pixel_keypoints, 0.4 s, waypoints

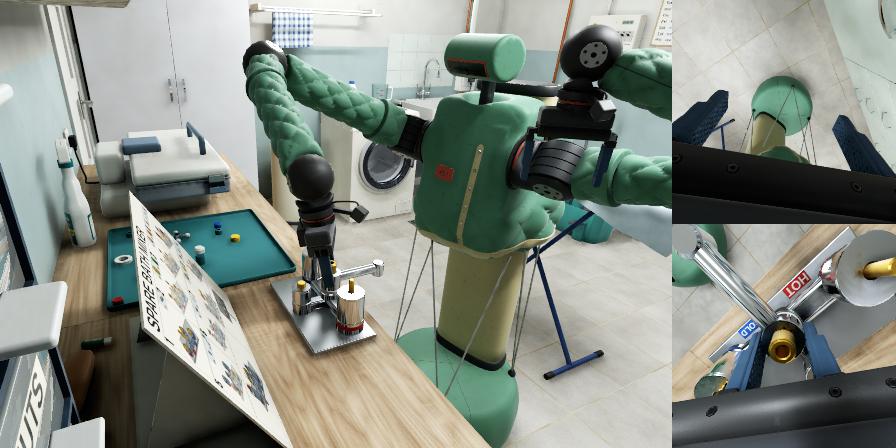R -13 104 860, 17 90 39, -5 41 -91, 39. L 410 -88 775, -2 91 41, -96 -14 26, 110. Base. Camera 1384, 2 -91 -41

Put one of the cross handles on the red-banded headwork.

R482493499494559507492587491 L738328500684422500760433500 B500500500
